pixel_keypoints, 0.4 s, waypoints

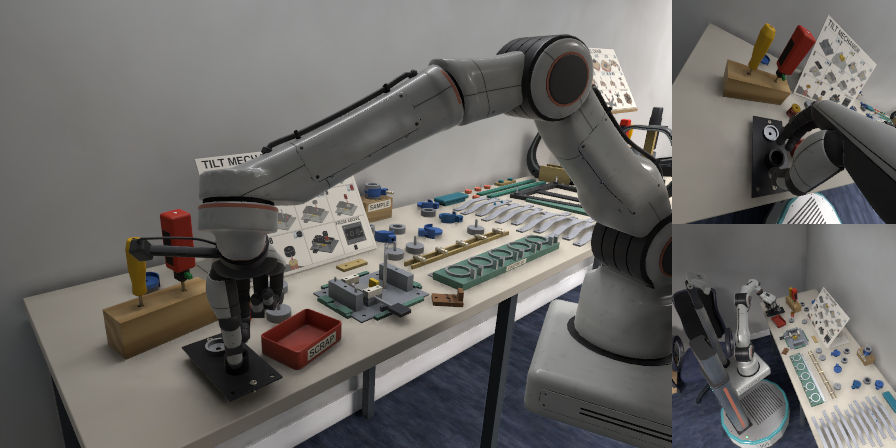R -154 181 734, -1 95 31, -17 -31 94, 44, tips 21 34 177, 34 99 178, 9 99 178, -14 57 94, -30 55 84. Base. Camera 476, 1 -95 -31

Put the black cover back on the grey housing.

R397589515401714511402676516t500500500i500500500m500500500r500500500l500500500 B500500500
